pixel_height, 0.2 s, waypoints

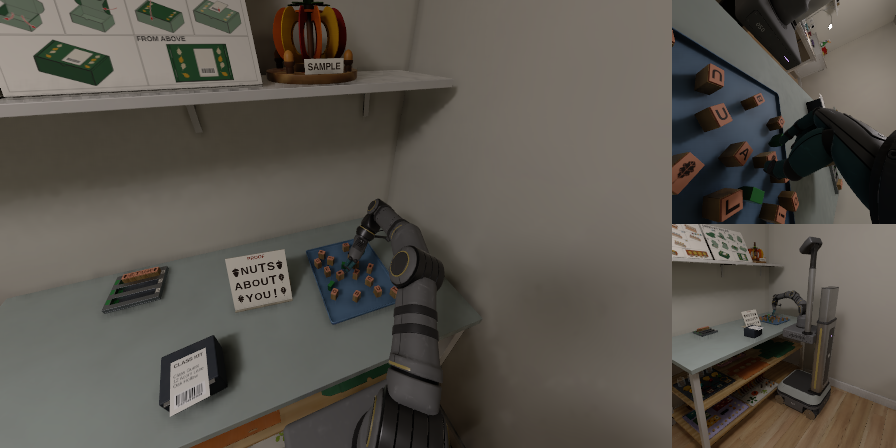R 45 608 541, -31 95 7, -46 -9 -88, 18, tips 13 18 105, 13 61 105, 5 36 62. Base. Camera 677, 0 62 79, 100 0 0

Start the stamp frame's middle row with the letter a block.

R348266069500500500499t499500500i500499500m500500500 B496468500
